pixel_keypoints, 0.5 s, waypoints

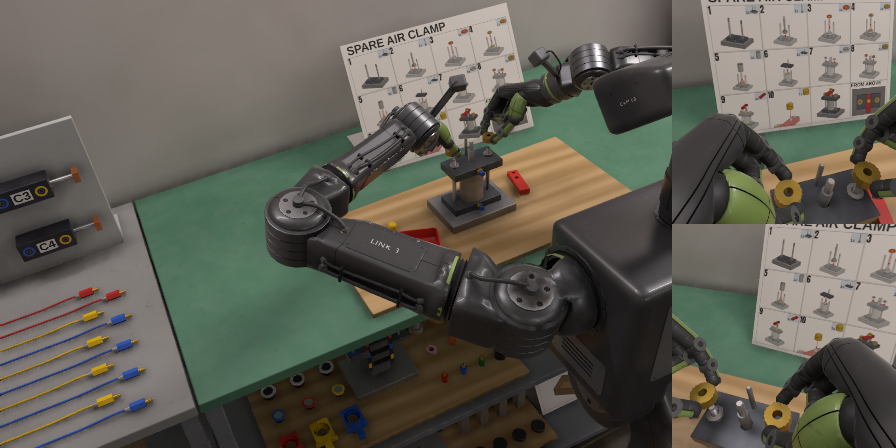R 303 -178 1316, -46 81 36, -38 -55 74, 10, tips 15 30 124, 15 65 125, 7 45 62, -11 43 56, -22 42 51. L 223 -149 1299, 65 40 64, 40 54 -74, 10, tips 14 -29 124, 15 -64 125, 7 -45 62, -10 -43 55, -22 -42 51. Base. Camera 910, -12 -77 -63

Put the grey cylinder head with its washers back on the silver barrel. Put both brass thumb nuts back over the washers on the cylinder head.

R687289503656372507650365501t501511497i502488497m500500500r500500500l500500500 L578344504616392507610386501t501488497i502512497m500500500r500500500l500500500 B500500500
